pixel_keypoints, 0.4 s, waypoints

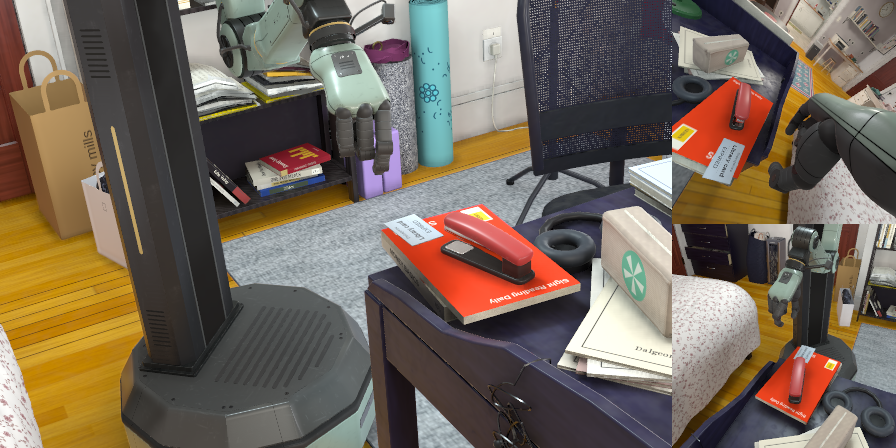R 47 -86 1299, 10 89 45, 27 41 -87, 34, tips 21 19 142, 21 92 137, 8 52 89, -13 48 79. Camera 1438, -9 -89 -46

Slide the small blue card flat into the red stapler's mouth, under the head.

R548314538556422534551442538t500505495i500496499m500500499r500500500
